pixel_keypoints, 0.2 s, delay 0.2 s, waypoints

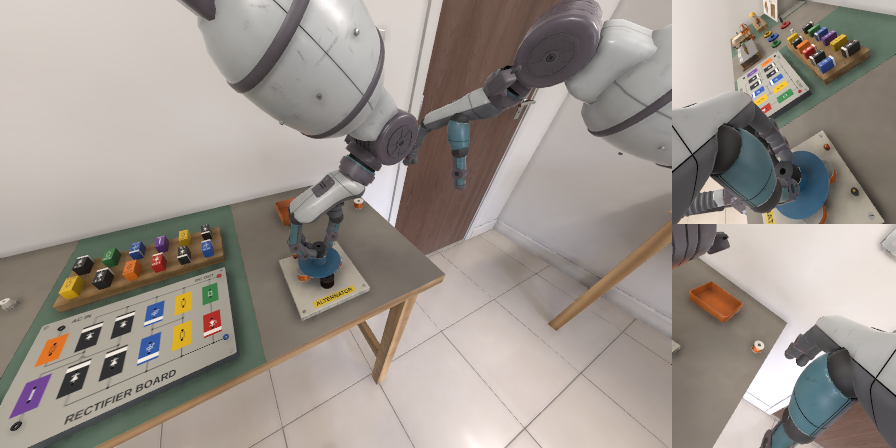R 222 -126 512, 0 78 63, -51 -54 67, 119, tips 21 -14 152, 30 130 154, 6 130 154. L -40 43 478, 0 77 64, 91 -27 33, 21, tips 22 -34 153, 30 -76 154, 6 -76 154. Base. Head -20 39. Camera 432, 0 -78 -63

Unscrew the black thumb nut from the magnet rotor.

R612330498t500500500i500500500m500500500 L476459499486527494475533505t500498499i500501499 B500500500
